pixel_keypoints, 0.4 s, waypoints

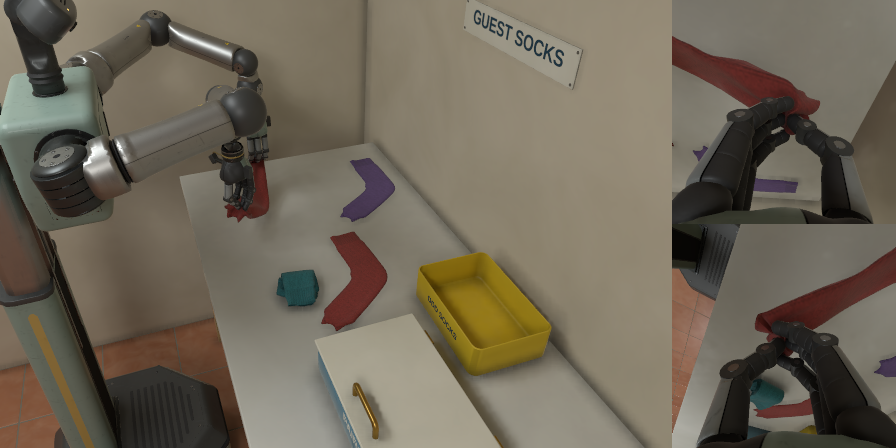R -271 -59 1584, 1 81 59, 55 -50 67, 0, tips 0 -7 145, 23 -4 144, 0 9 149, -23 -4 144. L -253 -214 1799, 1 81 58, -37 -54 76, 0, tips 0 12 145, 23 2 145, 0 -5 147, -23 2 145. Base. Camera 1017, -1 -81 -58

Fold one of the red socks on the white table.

R398412500t500509496i500500500m500488495r500500500 L417347500t500492496i500500500m500507497r500500499 B505496500
